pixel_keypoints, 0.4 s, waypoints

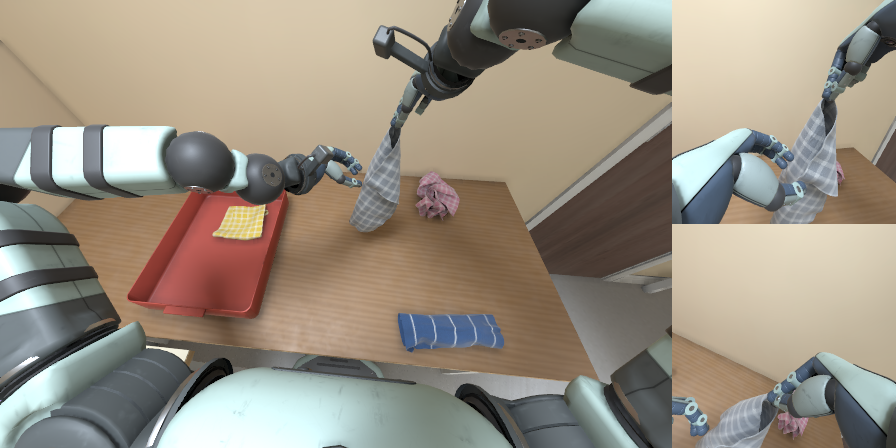R 111 -184 402, -29 45 84, 34 -77 54, 0, tips 10 37 104, 18 35 103, 5 44 105, -8 37 47. L 40 -96 446, 82 29 49, 5 82 -57, 26, tips 13 -21 104, 20 -59 105, 5 -60 105, -8 -34 56. Base. Head 5 55. Camera 639, 0 -57 -82

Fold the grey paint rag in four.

R606235500t505519491i499495497m499491495r500500500 L478397541530449533527422538t499502500i500499500m500500500r500500500 B500500500
